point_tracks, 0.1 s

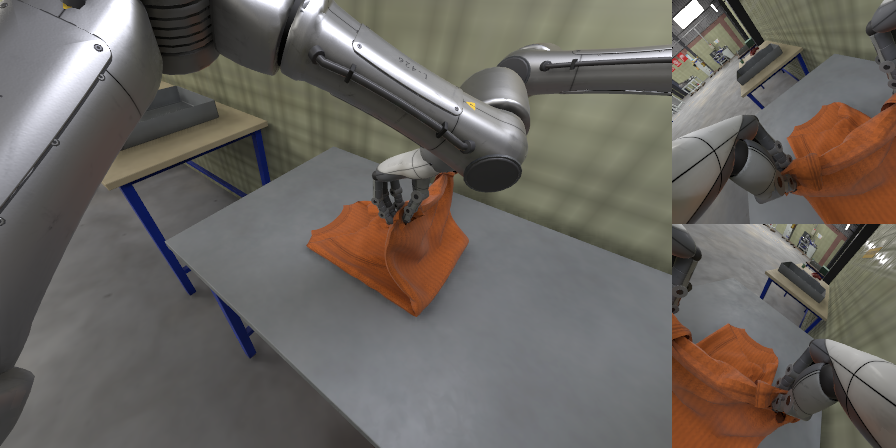R 251 -131 635, 6 77 63, -77 -36 52, 1, tips 17 39 136, 26 54 136, 7 58 136, -12 52 132. L 118 -23 517, 6 77 63, 77 37 -52, 3, tips 16 -34 135, 26 -52 135, 9 -54 136, -11 -52 132. Base. Head 0 42. Camera 1363, 0 -74 -67
0: (453.8, 113.9, 0.559)
1: (447.2, 168.0, 0.629)
2: (438.5, 165.7, 0.640)
3: (0.017, 0.039, 0.136)
4: (0.026, 0.054, 0.136)
5: (0.007, 0.058, 0.136)
6: (-0.012, 0.052, 0.132)
10: (404.0, 151.7, 0.441)
11: (402.9, 213.1, 0.511)
12: (392.3, 208.9, 0.523)
13: (0.016, -0.034, 0.135)
14: (0.026, -0.052, 0.135)
15: (0.009, -0.054, 0.136)
16: (-0.011, -0.052, 0.132)
base: (0.000, 0.000, 0.000)
head: (0.000, 0.735)

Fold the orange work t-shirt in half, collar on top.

0: (440.6, 122.4, 0.583)
1: (436.2, 173.5, 0.653)
2: (428.3, 171.4, 0.664)
3: (0.022, 0.079, 0.116)
4: (0.019, 0.033, 0.125)
5: (0.006, 0.045, 0.129)
10: (389.8, 160.2, 0.466)
11: (391.2, 217.7, 0.536)
12: (382.5, 214.3, 0.546)
13: (0.021, -0.076, 0.117)
14: (0.019, -0.033, 0.125)
15: (0.005, -0.041, 0.129)
